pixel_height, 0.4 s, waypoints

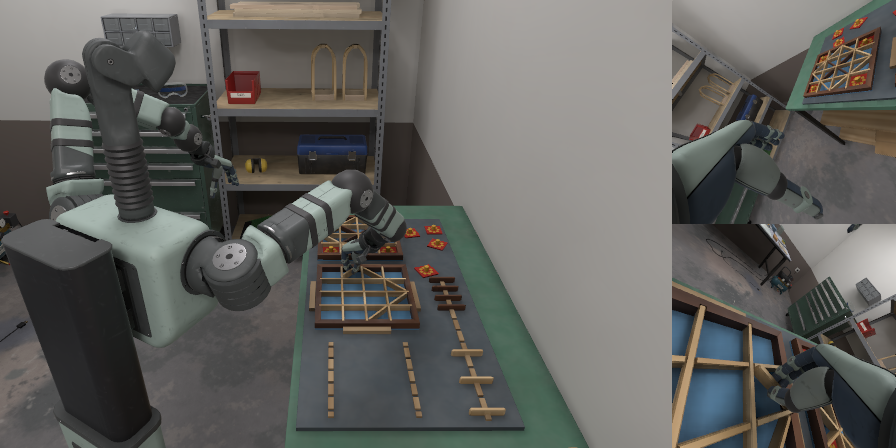R 51 790 1159, 0 100 6, -72 -4 70, 2, tips 13 31 104, 20 46 105, 5 46 105, -8 35 48. L -313 581 1256, 0 100 0, -49 0 -87, 81, tips 13 10 103, 18 -89 104, 3 -89 105, -11 -90 102. Base. Camera 834, 0 48 88, 100 -1 0

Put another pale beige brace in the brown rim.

R350269042501500498498t501507498i499496499m500497499r500499501 L224187253500500500500 B500500500
